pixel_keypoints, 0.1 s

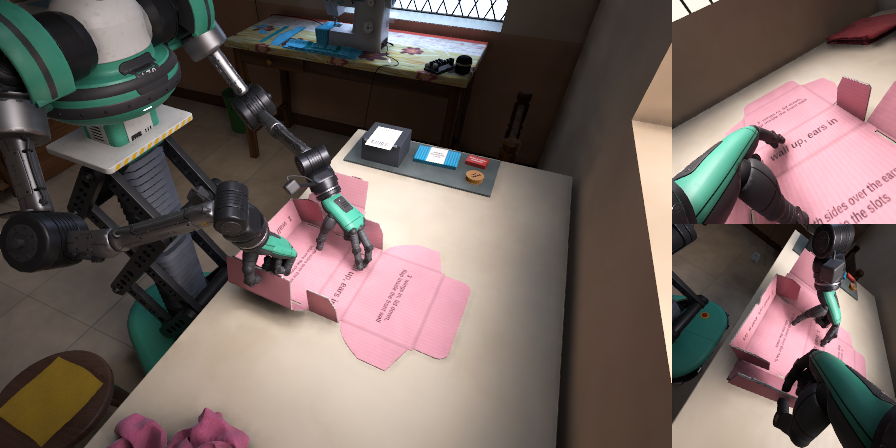R -140 109 787, -18 87 46, 58 -29 76, 1, tips 16 33 107, 20 52 102, 7 46 63, -10 47 61, -22 42 51. L 11 70 946, -9 88 47, -84 -32 43, 96, tips 14 11 123, 24 -104 125, 6 -105 125, -10 -40 67, -21 -39 60. Base. Camera 697, 0 -75 -66

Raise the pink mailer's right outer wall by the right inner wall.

R448486537433569525439567520t503511493i500500500m500500499r500498498l500500500 L509482511485538508523563514t501495501i500500500m500502501r500501500l500499500 B500500500
